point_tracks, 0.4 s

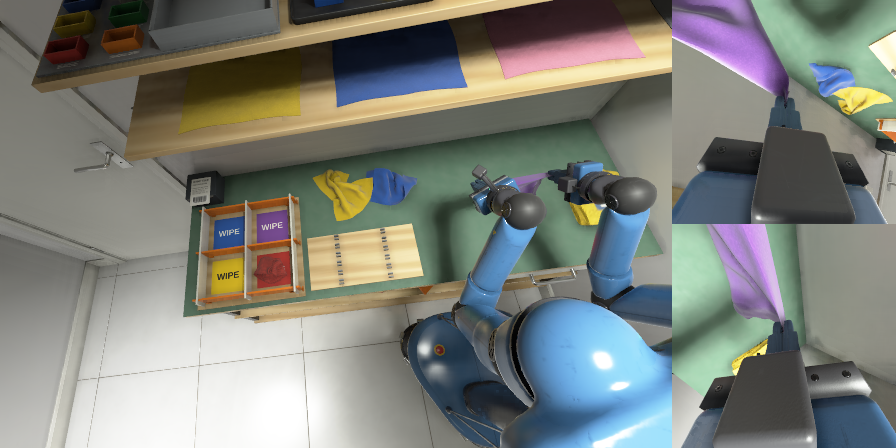R 589 -131 826, 1 -34 94, -15 -93 -33, 3. L 385 -103 836, 1 -34 94, -83 51 20, 2. Base. Camera 1044, -11 -38 -92
0: (589.2, 183.8, 0.713)
1: (554.4, 178.2, 0.830)
2: (555.1, 169.8, 0.822)
10: (498.1, 196.9, 0.723)
11: (472.9, 187.4, 0.838)
12: (480.6, 183.0, 0.834)
base: (0.000, 0.000, 0.000)

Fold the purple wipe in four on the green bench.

0: (572.5, 183.3, 0.766)
1: (542.1, 181.3, 0.885)
2: (542.2, 174.3, 0.880)
10: (487.7, 195.4, 0.776)
11: (465.8, 190.1, 0.894)
12: (472.1, 186.3, 0.891)
